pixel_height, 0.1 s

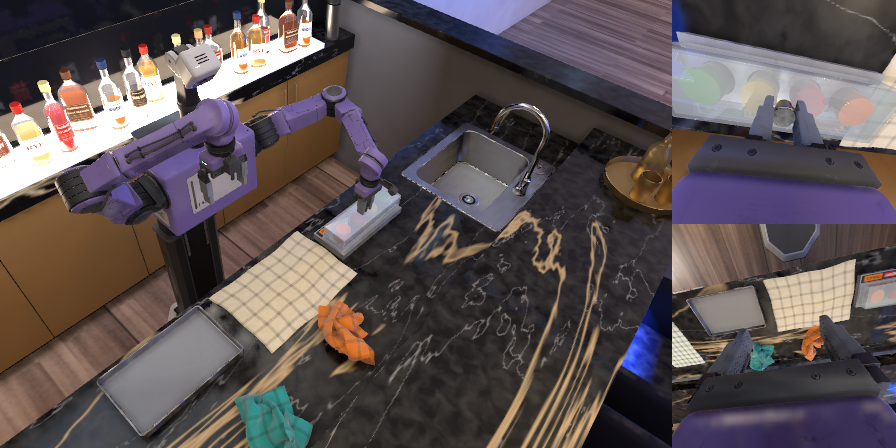R -209 826 866, 0 100 0, 66 0 75, 94. L 194 1163 1161, 0 100 1, -67 0 -74, 29. Base. Camera 1261, 6 73 68, 100 -8 0

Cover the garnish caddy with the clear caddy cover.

R224187435 L363207098500500500516 B500500500
